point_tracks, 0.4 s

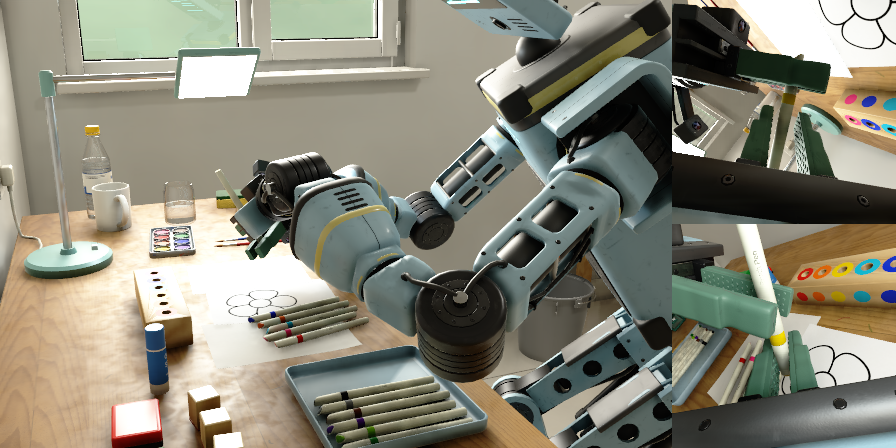R -127 42 1127, -37 58 -73, -82 17 55, 10. L -139 -3 1120, -42 26 87, -63 60 -49, 22. Base. Camera 461, -1 -96 -29
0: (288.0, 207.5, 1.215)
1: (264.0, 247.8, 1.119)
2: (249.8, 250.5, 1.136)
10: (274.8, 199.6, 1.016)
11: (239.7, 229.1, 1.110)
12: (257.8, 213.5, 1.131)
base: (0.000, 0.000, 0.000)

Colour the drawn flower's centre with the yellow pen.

0: (284.8, 201.0, 1.207)
1: (262.7, 251.2, 1.126)
2: (251.7, 249.6, 1.133)
10: (280.0, 203.3, 1.014)
11: (245.8, 234.3, 1.108)
12: (263.8, 218.5, 1.128)
